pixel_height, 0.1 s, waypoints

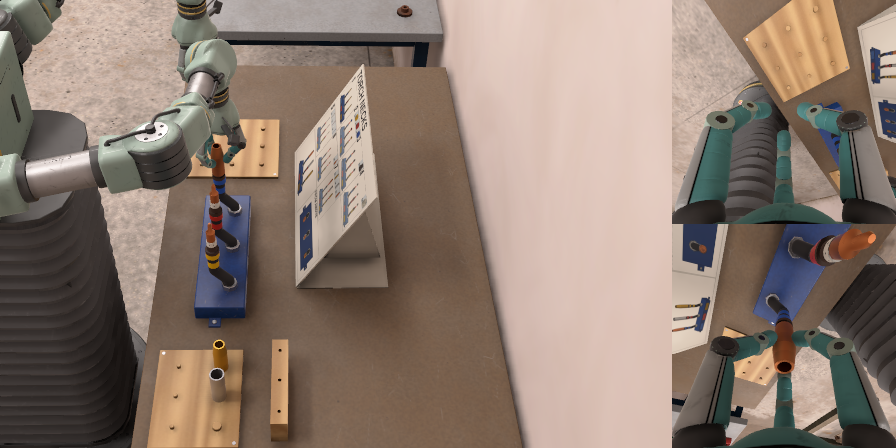R -202 1176 1316, -1 100 1, -100 -1 1, 21, tips 0 -17 145, 15 10 146, -17 11 146. L -263 1130 1542, 0 100 0, 100 0 4, 35, tips 0 26 146, 22 -13 146, -22 -13 146. Base. Camera 1375, 2 72 69, 100 -3 0

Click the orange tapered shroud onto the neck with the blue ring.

R217158192500496500486t500512494i481493490m519491490 L197071245499500501499t500499500i500501499m500501500 B500501500
